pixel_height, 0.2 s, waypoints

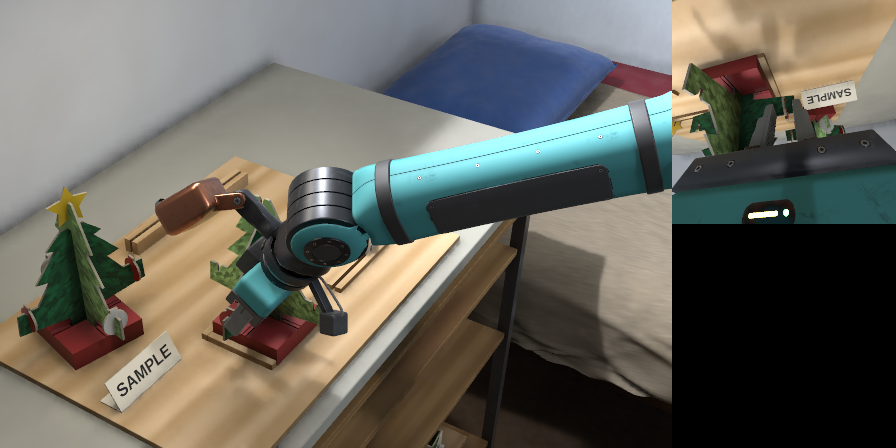R -99 749 875, -44 85 29, -53 0 -84, 24. Camera 842, 1 57 82, 100 -1 0

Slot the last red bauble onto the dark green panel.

R270299124500492501500
